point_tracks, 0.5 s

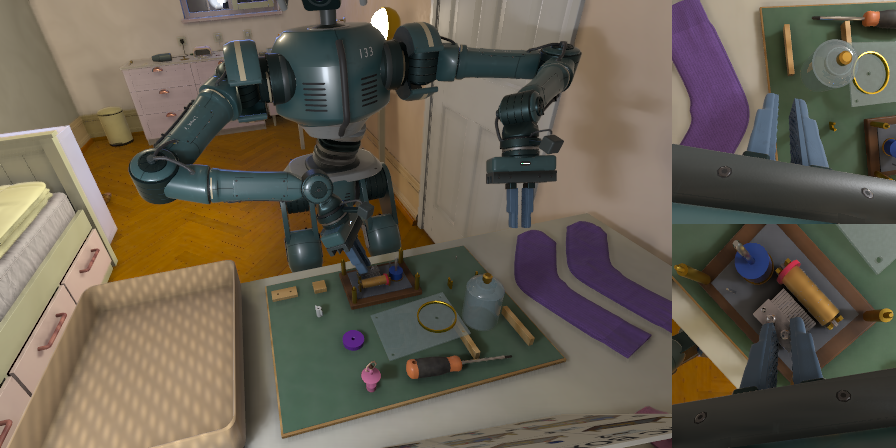R 60 90 827, 48 80 36, -31 54 -79, 13. L 347 -5 707, 2 100 6, -100 1 10, 12. Base. Camera 590, -7 -84 -55
0: (336.3, 220.3, 0.783)
1: (364.0, 259.3, 0.839)
2: (360.4, 268.5, 0.814)
10: (519.1, 156.5, 0.700)
11: (509.8, 220.6, 0.708)
12: (527.5, 220.3, 0.705)
base: (0.000, 0.000, 0.000)

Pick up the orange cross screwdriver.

0: (341.0, 212.8, 0.750)
1: (370.5, 250.4, 0.817)
2: (365.6, 266.9, 0.769)
10: (519.2, 156.5, 0.700)
11: (509.8, 220.6, 0.708)
12: (527.5, 220.3, 0.705)
